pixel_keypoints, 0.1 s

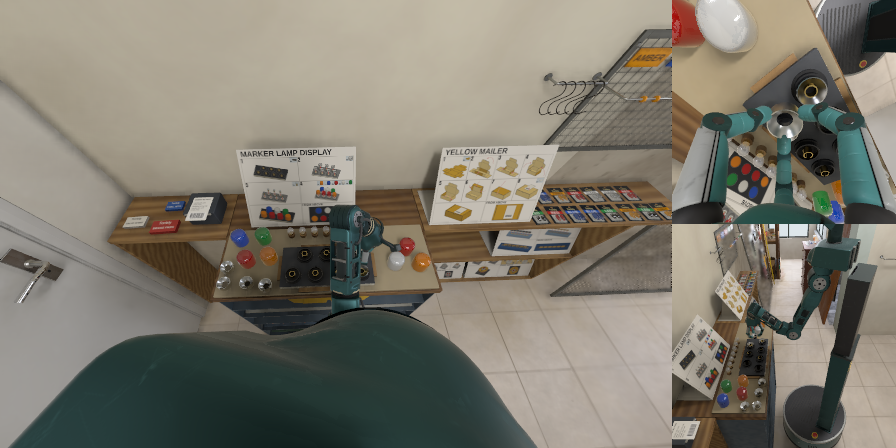R 89 91 738, 1 56 83, -90 36 -24, 36, tips 0 -25 151, 24 14 152, -23 14 152. Base. Head 25 55. Camera 759, 0 -57 -82

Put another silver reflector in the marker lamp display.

R514524478517547480506557481t500512495i483490492m517490492 B500500500 E500500
